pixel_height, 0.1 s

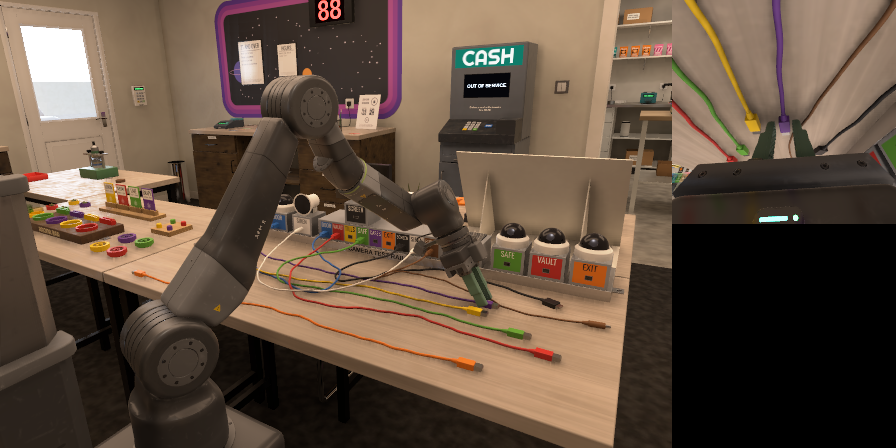R 292 433 860, 41 87 -28, 55 0 83, 23. Base. Camera 453, -1 29 96, 100 3 0

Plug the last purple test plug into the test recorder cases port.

R482298017500500500500 B500500500
